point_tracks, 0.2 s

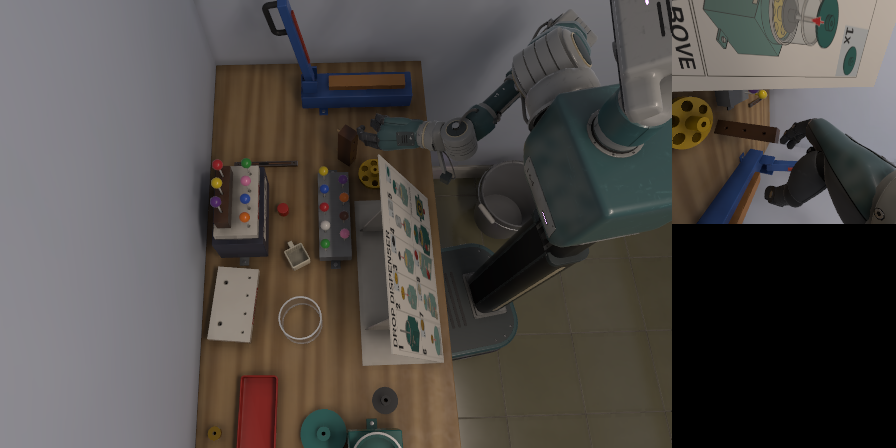R 104 -232 1254, -34 -48 81, -93 29 -22, 66, tips 15 6 125, 23 87 125, 7 87 125, -10 40 66, -22 39 59. Camera 1268, 1 -34 -94
0: (399.5, 144.7, 1.157)
1: (393.9, 122.5, 1.263)
2: (361.5, 131.3, 1.245)
3: (0.015, 0.006, 0.125)
4: (0.023, 0.087, 0.125)
5: (0.007, 0.087, 0.125)
6: (-0.010, 0.040, 0.066)
7: (-0.022, 0.039, 0.059)

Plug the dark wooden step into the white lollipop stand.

0: (402.8, 151.4, 1.169)
1: (391.6, 124.6, 1.268)
2: (361.5, 138.5, 1.250)
3: (0.016, 0.007, 0.125)
7: (-0.021, 0.039, 0.059)
